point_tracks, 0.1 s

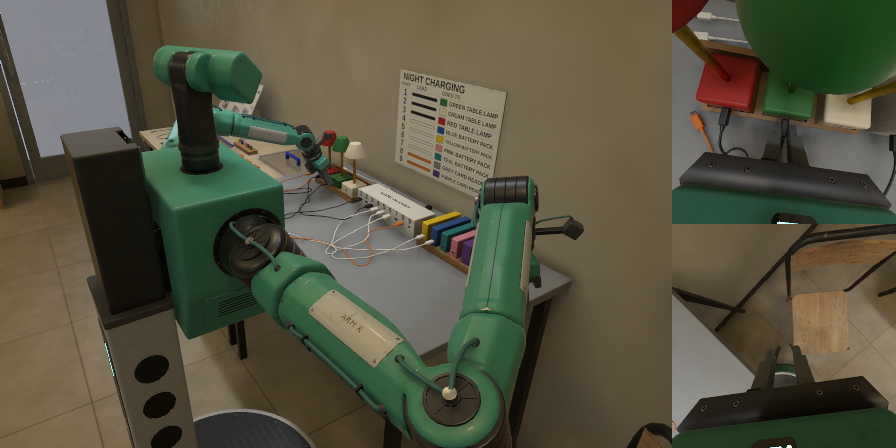R 319 142 844, 25 87 44, -2 45 -89, 25. L -28 -159 1813, 40 67 63, 54 38 -75, 10. Base. Camera 723, 1 -89 -45
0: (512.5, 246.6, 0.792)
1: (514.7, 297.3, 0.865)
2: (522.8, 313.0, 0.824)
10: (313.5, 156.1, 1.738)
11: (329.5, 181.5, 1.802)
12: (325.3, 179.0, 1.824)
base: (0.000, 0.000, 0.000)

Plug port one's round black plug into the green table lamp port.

0: (512.9, 246.5, 0.793)
1: (514.9, 297.2, 0.865)
2: (523.1, 312.9, 0.825)
10: (315.8, 156.0, 1.744)
11: (331.3, 180.8, 1.811)
12: (328.4, 179.1, 1.826)
